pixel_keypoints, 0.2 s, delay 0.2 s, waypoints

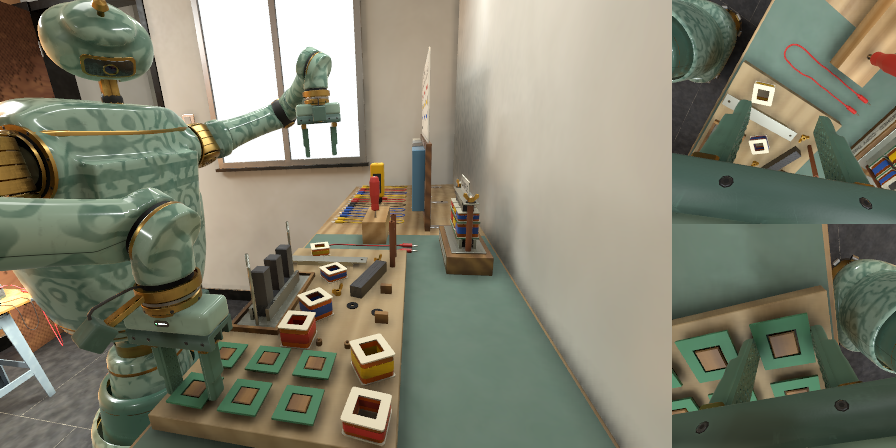R -181 205 412, 7 95 30, -97 0 23, 49. L -40 -194 867, 7 96 29, 99 -11 12, 60. Base. Camera 348, -7 -95 -29

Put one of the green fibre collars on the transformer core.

R335592491378723492335714489 L480321501499389501470393501 B500500500
